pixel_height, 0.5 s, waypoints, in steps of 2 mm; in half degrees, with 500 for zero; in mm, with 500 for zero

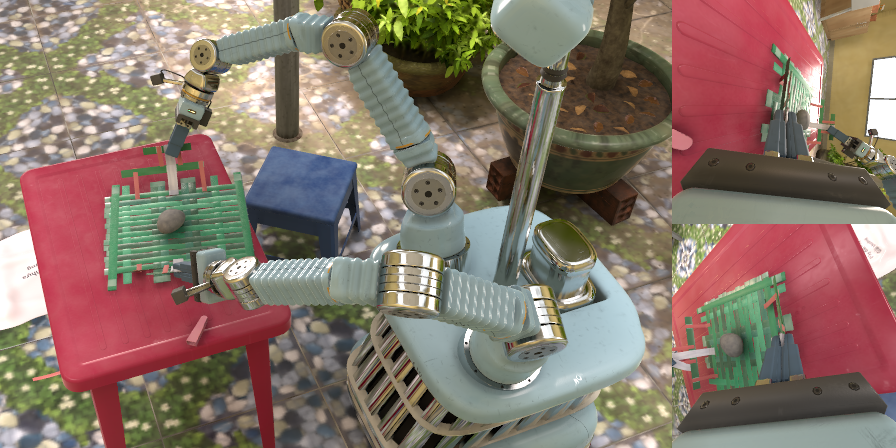R -323 1246 1514, -40 83 -40, -17 36 92, 5. L -260 1255 1165, -64 50 59, -9 -81 58, 5. Camera 1832, 2 69 72, 100 -3 0

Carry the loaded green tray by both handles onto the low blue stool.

R171141304500500500496 L181261299500500499495
